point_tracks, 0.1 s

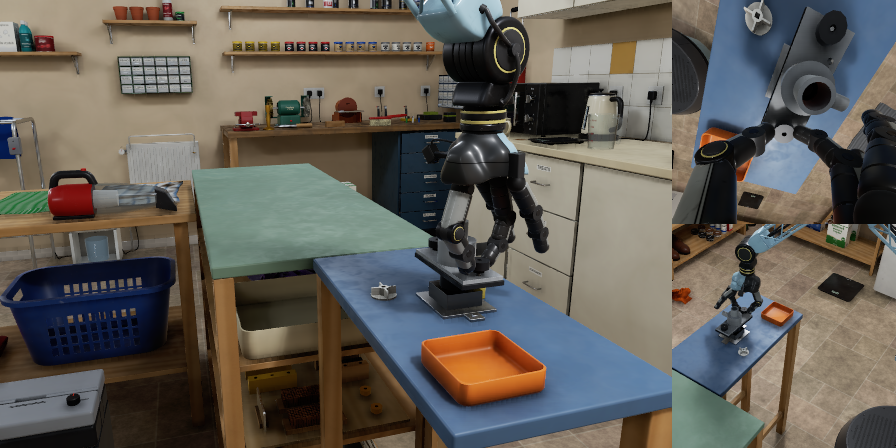R 204 44 780, 4 96 27, 81 -19 55, 23, tips 0 -24 175, 30 107 170, 0 22 178, -30 106 171. Camera 1204, -2 -97 -25
0: (480.2, 170.8, 0.747)
1: (467.3, 257.0, 0.768)
2: (487.3, 250.4, 0.792)
3: (0.000, -0.024, 0.175)
4: (0.030, 0.107, 0.170)
5: (0.000, 0.022, 0.178)
6: (-0.030, 0.106, 0.171)

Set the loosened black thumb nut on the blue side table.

0: (480.7, 168.7, 0.747)
1: (471.2, 253.7, 0.772)
2: (484.3, 249.4, 0.788)
3: (0.000, -0.010, 0.171)
4: (0.030, 0.099, 0.175)
5: (0.000, 0.001, 0.170)
6: (-0.030, 0.099, 0.175)
